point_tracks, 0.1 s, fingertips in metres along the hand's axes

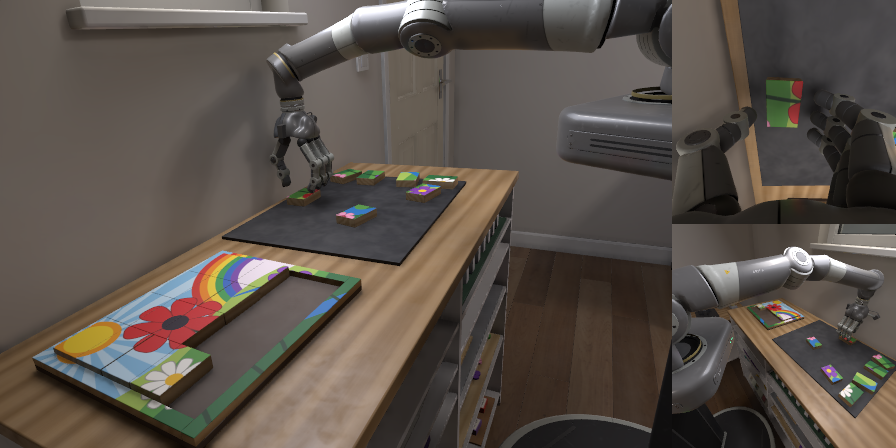R -89 -115 1196, 9 93 35, 87 10 -49, 74, tips 0 -50 175, 30 47 178, 0 47 178, -30 47 178. Base. Camera 385, -8 -93 -36
0: (294.9, 132.4, 1.154)
1: (285.8, 177.9, 1.219)
2: (316.0, 179.7, 1.173)
3 thumb: (0.000, -0.050, 0.175)
4 index: (0.030, 0.047, 0.178)
5 middle: (0.000, 0.047, 0.178)
6 ring: (-0.030, 0.047, 0.178)
base: (0.000, 0.000, 0.000)

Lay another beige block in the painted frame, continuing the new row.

0: (295.2, 132.5, 1.154)
1: (286.0, 177.9, 1.219)
2: (316.3, 179.9, 1.173)
4 index: (0.030, 0.048, 0.178)
5 middle: (0.000, 0.048, 0.178)
6 ring: (-0.030, 0.048, 0.178)
